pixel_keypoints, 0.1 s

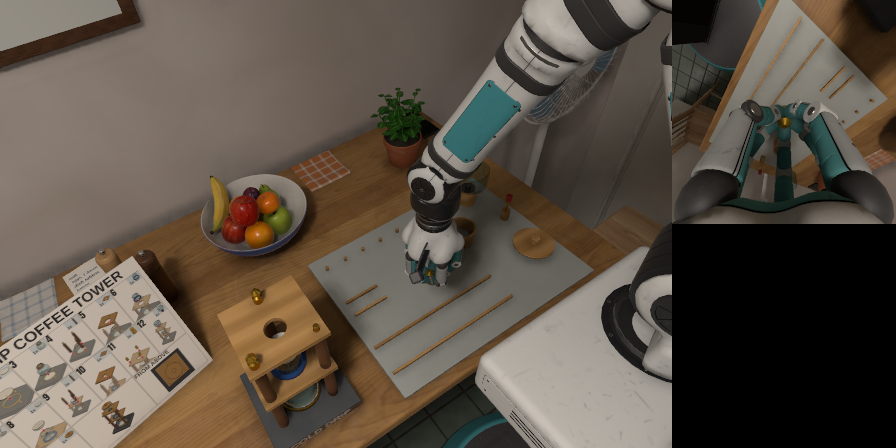R 179 94 872, 11 67 73, -22 -70 67, 8, tips 0 -12 146, 12 -4 146, 7 10 147, -7 10 146, -11 -3 146. Base. Camera 949, -10 -67 -73

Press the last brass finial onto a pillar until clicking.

R571516461574592462568570467t500520487i472509478m482475478r516477479l528508478 B500500500
